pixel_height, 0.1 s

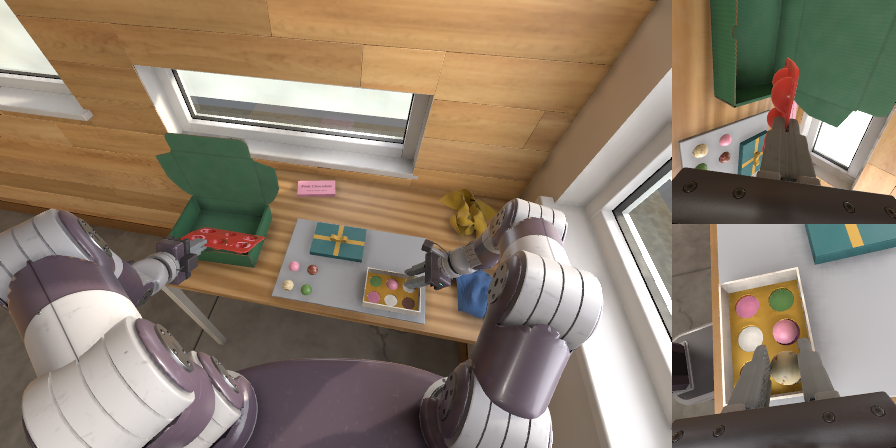R 220 820 420, -61 79 11, 19 1 98, 31. L -345 646 426, 16 57 81, 11 -82 56, 2. Base. Camera 898, 0 80 61, 100 0 0

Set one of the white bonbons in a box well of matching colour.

R410278077500500498497 L198244252500500500498 B500500500
